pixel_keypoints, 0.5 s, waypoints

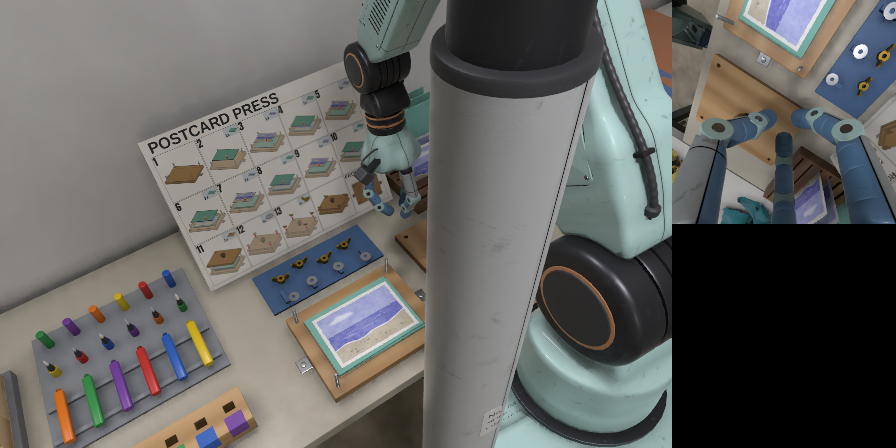R 108 -31 857, 20 79 58, -48 -43 76, 17, tips 0 -17 147, 14 8 147, -15 8 147. Base. Camera 1559, -8 -66 -75

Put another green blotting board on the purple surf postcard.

R614277575616371593603356584i501500500m499500500
